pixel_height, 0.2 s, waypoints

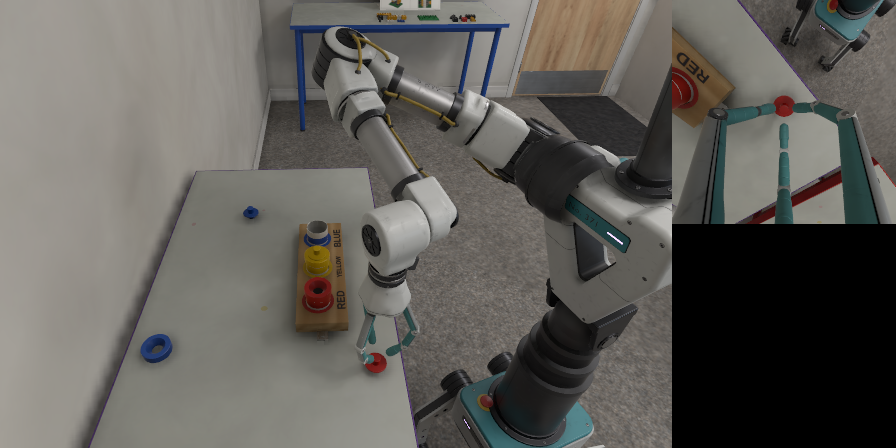R 79 684 445, -1 100 0, 36 0 -93, 31, tips 0 -21 200, 19 11 200, -19 11 200. Base. Camera 745, 0 65 76, 100 0 0

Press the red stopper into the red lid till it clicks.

R376355040500500499499t500500500i500500500m500500500 B500500500
